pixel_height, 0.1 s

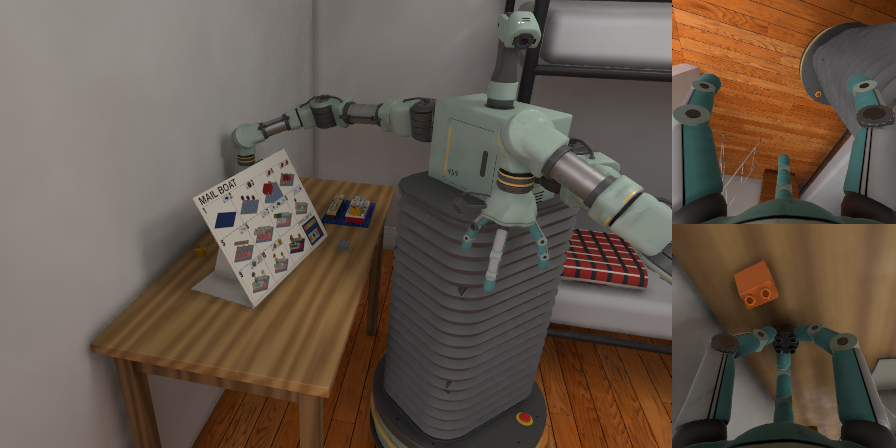R -289 691 1535, 0 100 0, 49 0 -87, 25, tips 0 -18 146, 19 11 146, -19 10 146. L 310 456 768, 0 100 0, -53 0 85, 142, tips 0 82 147, 71 -41 147, -71 -41 147. Base. Camera 714, 1 44 90, 100 -2 0

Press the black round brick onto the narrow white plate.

R248199038500500500485t500522488i473484482m527484482 L498262258 B500500500
